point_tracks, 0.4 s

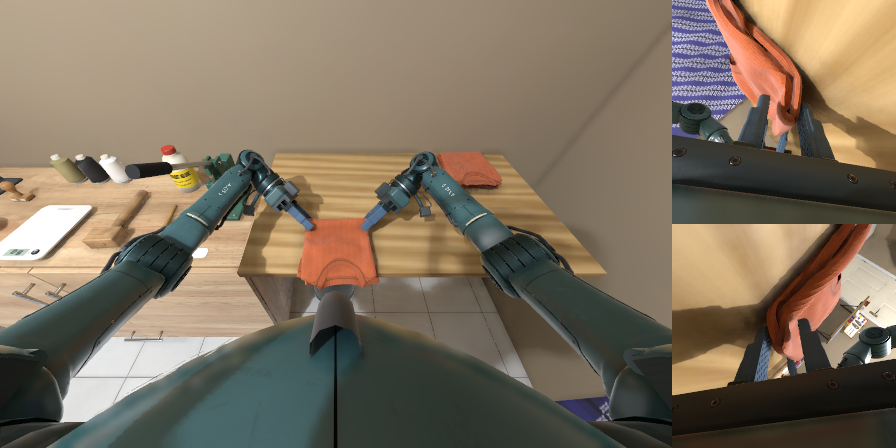R 79 0 603, -71 69 16, -1 22 -98, 31. L -71 -2 596, 70 69 16, 0 -22 98, 31. Base. Head 0 49. Camera 1278, 0 -66 -75
0: (397.7, 191.3, 0.584)
1: (363.2, 221.0, 0.628)
2: (365.4, 225.2, 0.578)
10: (274.7, 190.0, 0.577)
11: (309.4, 220.2, 0.621)
12: (307.2, 224.4, 0.571)
base: (0.000, 0.000, 0.000)
head: (-0.002, 0.850)

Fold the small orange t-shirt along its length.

0: (399.8, 189.6, 0.588)
1: (365.3, 219.1, 0.634)
2: (367.9, 223.4, 0.581)
10: (272.4, 187.9, 0.581)
11: (307.1, 218.0, 0.626)
12: (304.6, 222.2, 0.573)
